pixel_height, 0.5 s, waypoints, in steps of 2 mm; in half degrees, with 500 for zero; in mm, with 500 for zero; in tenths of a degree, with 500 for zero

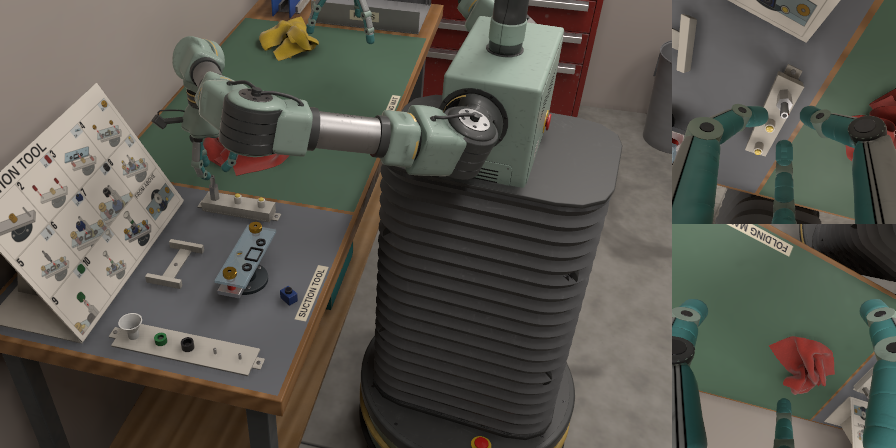R 22 726 1621, 0 100 0, -36 0 -93, 142, tips 0 -82 147, 71 41 147, -71 41 147. L -255 879 1285, 0 100 0, -64 0 77, 35, tips 0 26 146, 22 -13 146, -22 -12 147. Base. Camera 1784, 0 63 78, 100 0 0

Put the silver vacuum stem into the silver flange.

R346025529 L211168449500493500500t500500500i499500500m502500500 B500500500
